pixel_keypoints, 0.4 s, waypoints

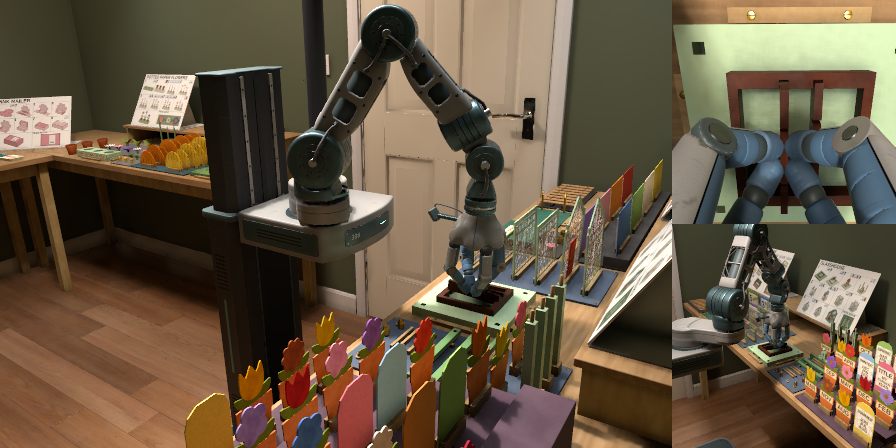R 279 125 1150, 1 94 35, 99 -6 13, 8, tips 0 -13 156, 14 0 155, 0 14 156, -14 0 156. Base. Camera 552, -4 -95 -32

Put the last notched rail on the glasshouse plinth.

R638509502630592501639590500t501511494i484498491m503483491r516498491 B500500500
